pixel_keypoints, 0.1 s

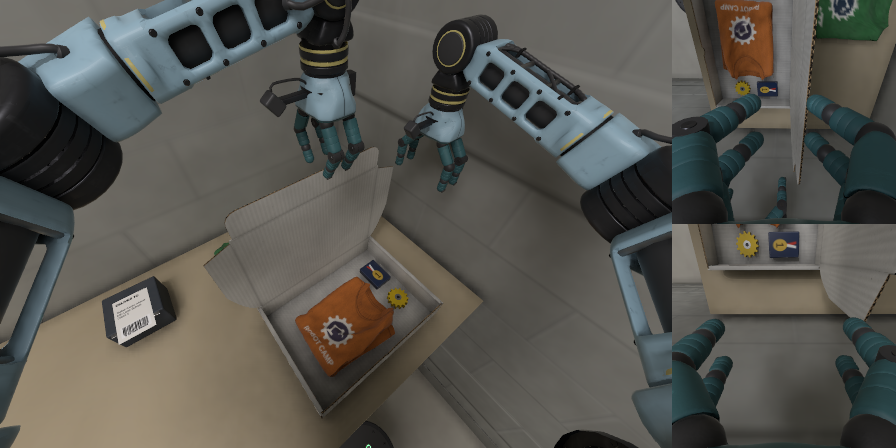R 188 -116 549, 0 67 74, -61 -59 53, 95, tips 18 -56 131, 19 56 131, -19 56 131, -19 -56 131. L -14 -108 433, 0 66 75, -61 -60 52, 36, tips 18 26 131, 19 -26 131, -19 -26 131, -19 27 131. Base. Head -3 49. Camera 677, 0 -66 -75

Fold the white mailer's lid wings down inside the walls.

R594325530602429526558389527t500501500i500500500m500500500r500501500 L481285528475386525496411521t500501500i500500500m500500500r500500500 B500500500
